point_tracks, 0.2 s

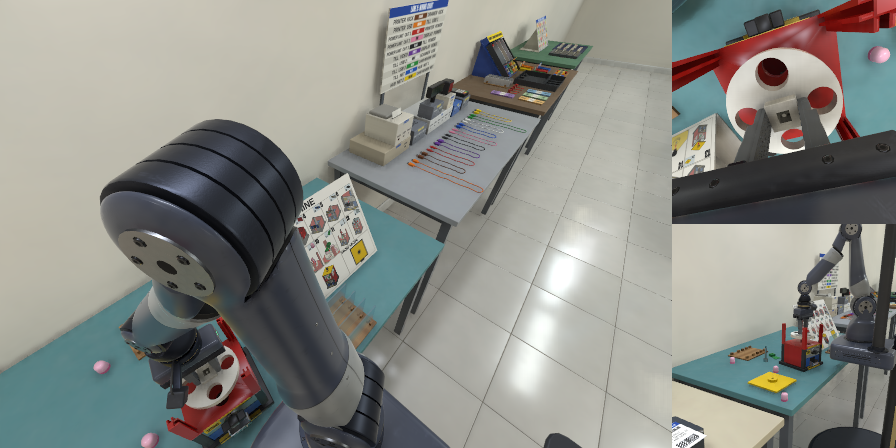R -271 309 568, 0 72 70, -80 42 -43, 31. Base. Camera 1560, 0 -72 -70
0: (182.7, 348.5, 0.484)
1: (217.4, 363.2, 0.579)
2: (192.7, 379.2, 0.557)
base: (0.000, 0.000, 0.000)

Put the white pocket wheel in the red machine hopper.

0: (184.0, 349.7, 0.488)
1: (216.0, 365.7, 0.580)
2: (196.2, 378.5, 0.562)
